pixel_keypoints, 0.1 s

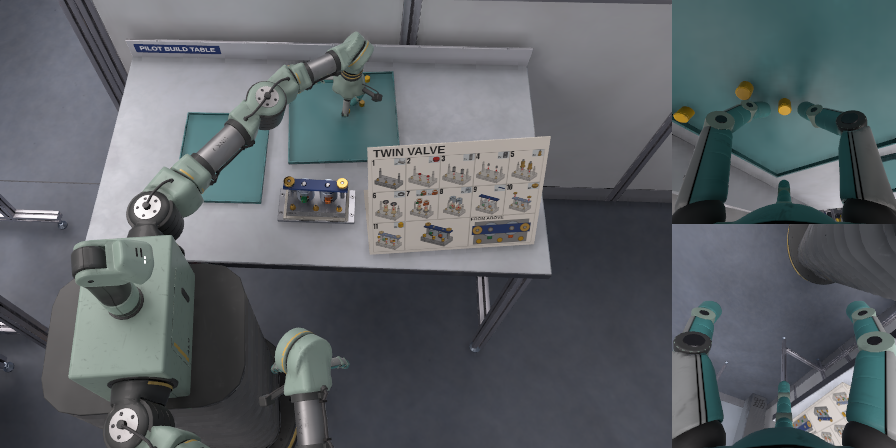R -50 328 1237, 2 45 89, -7 -89 45, 142, tips 0 -82 147, 71 41 147, -71 41 147. L 25 -340 1751, -10 39 92, -6 92 -39, 94, tips 0 27 147, 23 -13 147, -97 -56 127. Base. Camera 1436, -2 -45 -89

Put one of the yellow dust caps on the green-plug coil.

R471719500 L513286503507347504509300502t500500500i500500500m499499499 B500500500
